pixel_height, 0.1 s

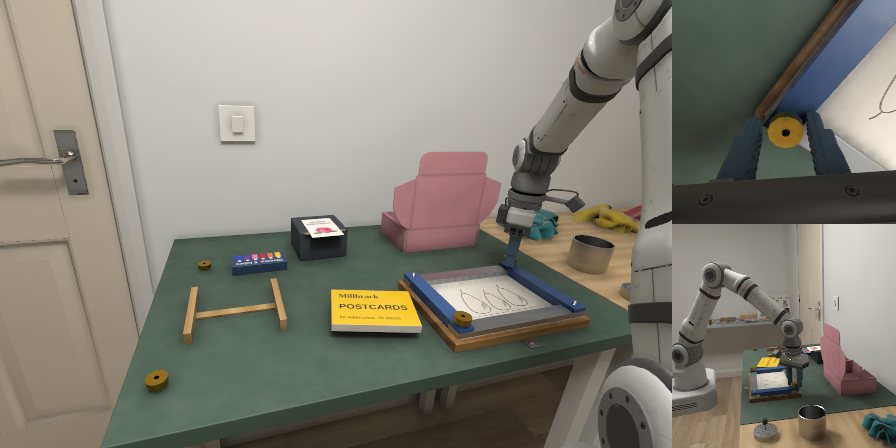R 403 321 682, 0 100 1, -52 1 -85, 36. Camera 376, 1 35 94, 100 -4 0

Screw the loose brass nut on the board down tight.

R510256056500443500500
